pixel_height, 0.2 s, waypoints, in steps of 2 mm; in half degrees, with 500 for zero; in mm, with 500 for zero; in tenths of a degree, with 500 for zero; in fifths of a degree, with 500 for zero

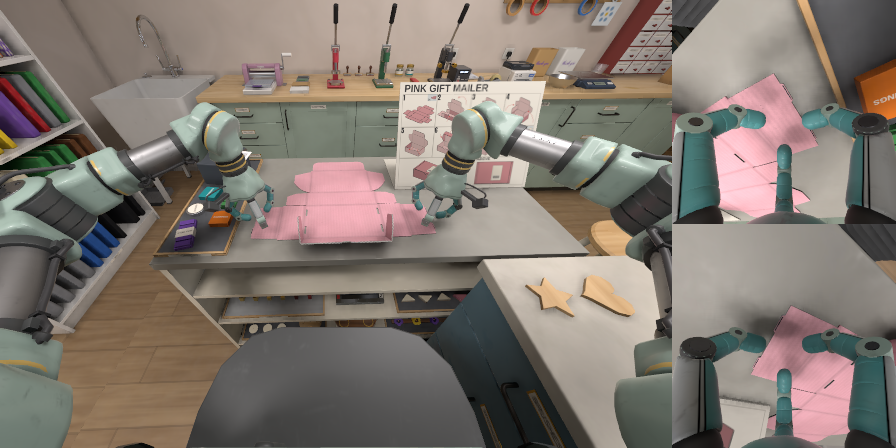R 244 413 438, -12 99 0, -99 -12 -2, 44, tips 0 -30 133, 26 15 133, -26 15 132. L -201 413 429, 13 99 0, -99 13 -2, 44, tips 0 30 132, 26 -15 133, -26 -15 133. Base. Head 0 45. Camera 1293, 0 71 70, 100 0 0

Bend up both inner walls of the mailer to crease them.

R421218431500500500499t500500499i500500500m500500500 L263222431500500500499i500500500m501500500 B500499500 E499499
